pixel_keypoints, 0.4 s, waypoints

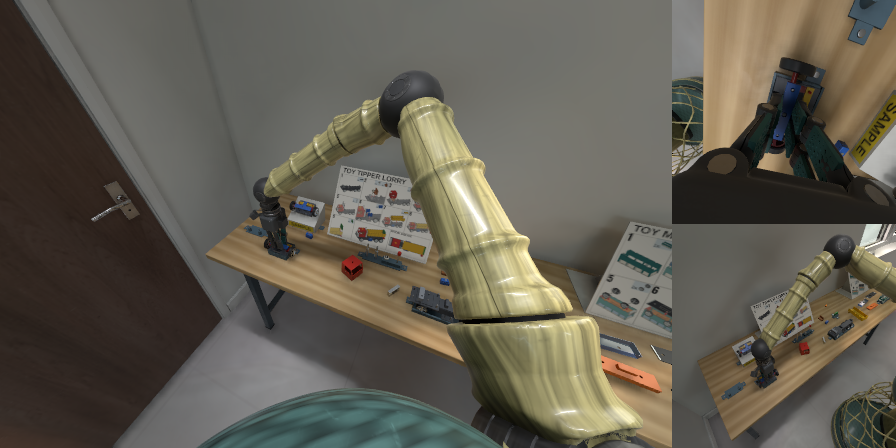R -221 70 869, 0 77 64, 41 -59 70, 15. Base. Head -16 40. Camera 676, 0 -77 -64

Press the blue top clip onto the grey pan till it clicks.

R437490502439533496446520507 B500500500 E500500
